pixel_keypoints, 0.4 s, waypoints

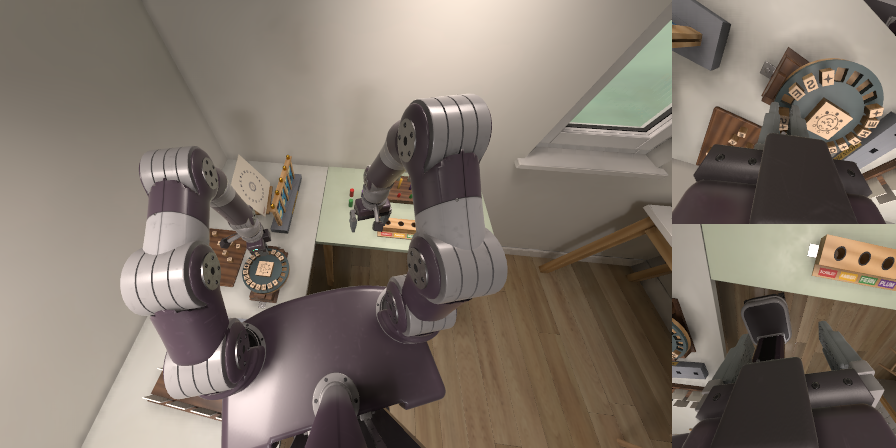R 106 0 747, 0 52 86, 97 -20 12, 94. L -266 96 827, 0 51 86, 26 83 -50, 16. Base. Camera 1649, 0 -51 -86

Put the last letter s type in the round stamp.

R536467500514504500547494500 L418516512429543516428536506 B500500500
